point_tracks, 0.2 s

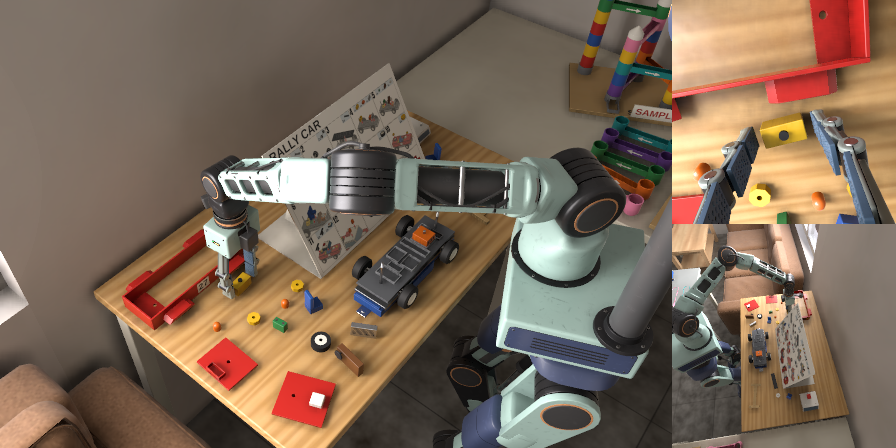R -200 112 1413, -1 69 73, 57 -59 57, 60. Base. Camera 1138, 1 -69 -73
0: (233.2, 238.3, 1.326)
1: (226.1, 289.6, 1.390)
2: (251.0, 264.9, 1.436)
base: (0.000, 0.000, 0.000)

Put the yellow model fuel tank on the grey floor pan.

0: (233.2, 238.4, 1.326)
1: (229.6, 286.2, 1.397)
2: (247.7, 268.3, 1.430)
